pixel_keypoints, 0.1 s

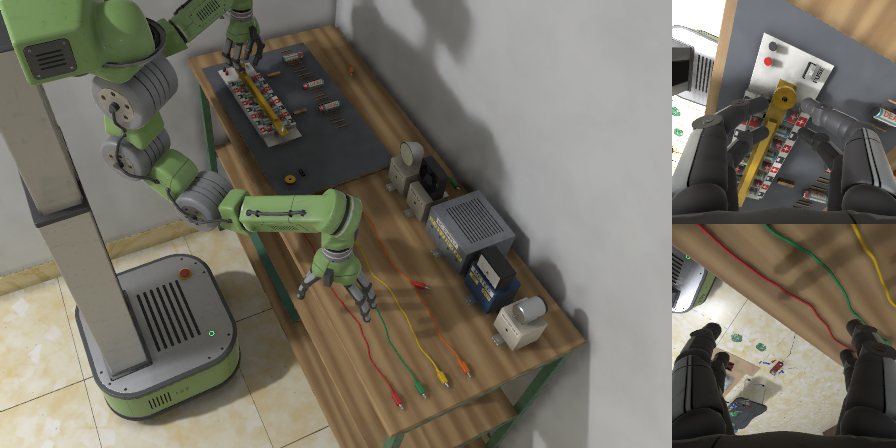R 2 157 1298, 0 69 72, 92 28 -26, 126, tips 18 -74 147, 18 74 147, -18 74 147, -18 -74 147. L -262 -463 1776, -7 62 78, 64 -57 51, 33, tips 18 25 147, 18 -24 146, -18 -25 146, -18 24 146. Base. Camera 1206, 6 -62 -78

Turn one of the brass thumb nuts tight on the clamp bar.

R500555500 L407203501413252501405263502t500492500i500507500m500508500r500492500 B500500500
